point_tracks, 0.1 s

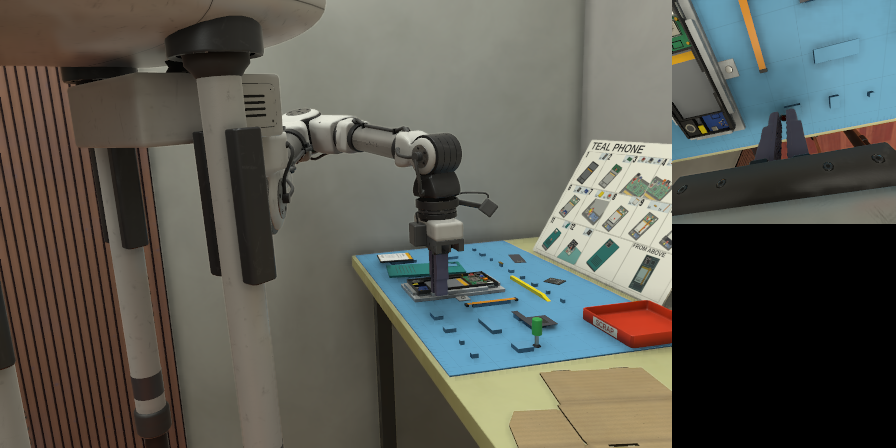R 175 106 897, 6 98 20, 16 19 -97, 8. Base. Camera 346, -6 -98 -20
0: (436.3, 216.3, 0.873)
1: (435.4, 283.3, 0.911)
2: (441.1, 288.2, 0.884)
base: (0.000, 0.000, 0.000)

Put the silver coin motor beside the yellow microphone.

0: (426.9, 211.7, 0.933)
1: (426.3, 274.7, 0.970)
2: (431.3, 279.1, 0.944)
